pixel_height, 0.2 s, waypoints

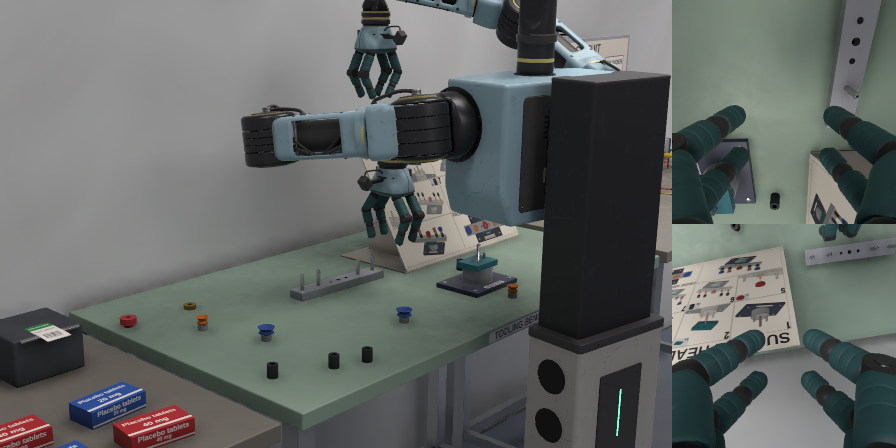R 82 229 2012, 0 100 0, -80 0 -60, 27, tips 19 -21 131, 19 22 131, -19 22 131, -19 -21 131. L 111 487 1826, 0 100 1, -70 0 71, 56, tips 19 36 131, 19 -36 131, -19 -36 131, -19 37 131. Base. Camera 602, 0 25 97, 100 0 0

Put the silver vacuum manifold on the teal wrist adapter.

R374090373500500500501i500500500m500500500r500500500 L356236106500502501499t500500500i500500500m500500500r500500500 B500500500
